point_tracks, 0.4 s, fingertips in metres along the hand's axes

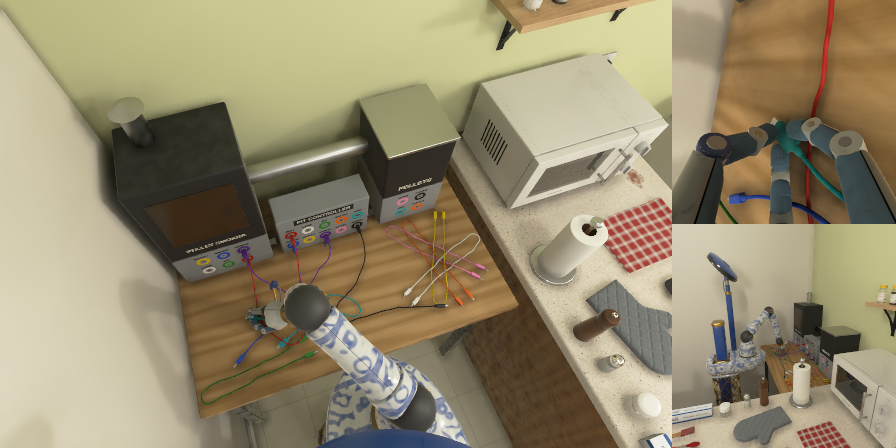R -258 299 1343, -75 23 61, 65 45 62, 13, tips 0 -15 147, 15 3 147, -13 3 147. Base. Camera 1335, -1 -49 -87
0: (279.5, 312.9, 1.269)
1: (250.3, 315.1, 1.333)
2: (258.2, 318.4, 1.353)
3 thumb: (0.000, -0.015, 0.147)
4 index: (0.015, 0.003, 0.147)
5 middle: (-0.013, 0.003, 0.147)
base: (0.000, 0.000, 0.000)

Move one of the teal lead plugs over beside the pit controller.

0: (280.4, 316.7, 1.254)
1: (252.3, 319.6, 1.322)
2: (257.2, 321.5, 1.334)
3 thumb: (0.000, -0.016, 0.146)
4 index: (-0.001, 0.002, 0.140)
5 middle: (0.002, 0.001, 0.140)
